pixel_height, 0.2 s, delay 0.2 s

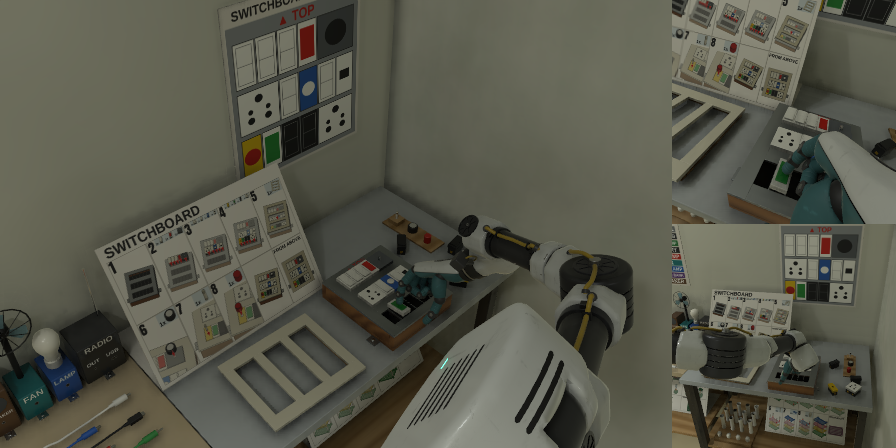R 161 976 943, -34 89 -29, -67 -2 74, 37, tips 15 12 124, 15 84 125, 6 44 74, -10 41 64, -22 40 58. Base. Camera 1051, 0 63 78, 100 0 0

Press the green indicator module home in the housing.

R414313062498499499498t500499500i499496500m500500501r500499502l501500501 B500500500
